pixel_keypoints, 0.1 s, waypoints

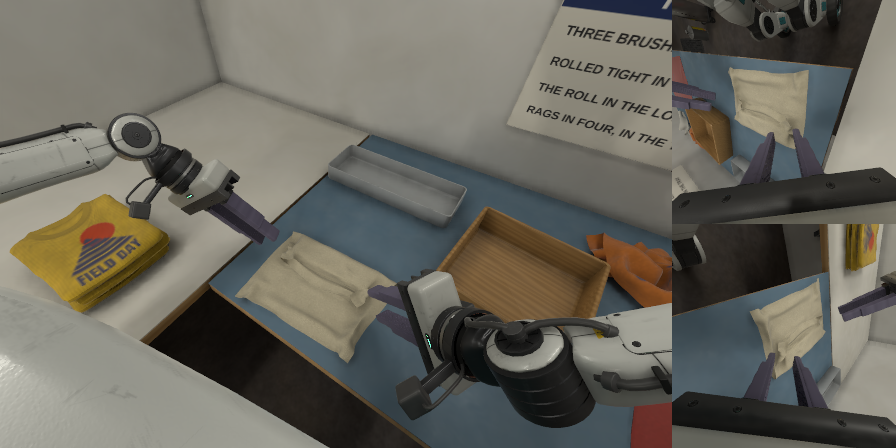R 74 130 484, -34 5 94, -33 -94 -7, 33. L -138 21 581, 60 56 57, -76 19 62, 33. Base. Head 25 48. Camera 523, 0 -67 -74

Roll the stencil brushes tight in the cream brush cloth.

R601645483553645481545593487 L382449483419512496440507494 E501500
